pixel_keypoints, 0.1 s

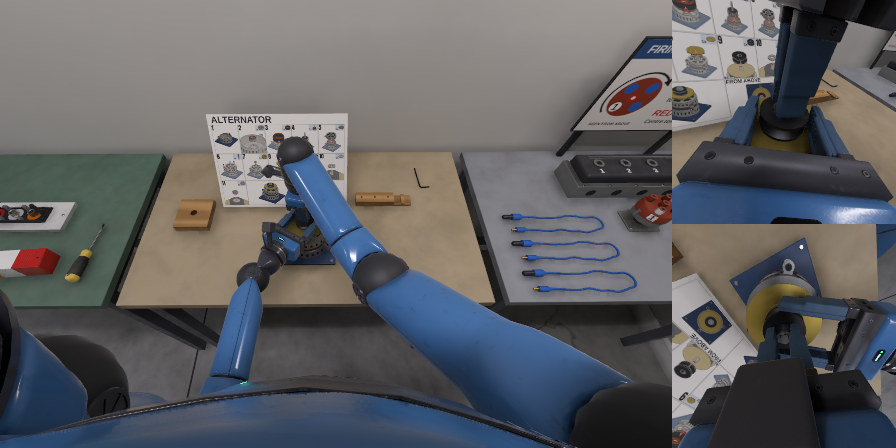R -87 -28 833, 0 53 85, -24 82 -52, 18. L -89 -13 851, 48 -63 61, 88 41 -26, 63. Base. Camera 849, 0 -54 -84

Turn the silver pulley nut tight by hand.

R463442500470473504465494497 L443535500482502499453482502 B500500500
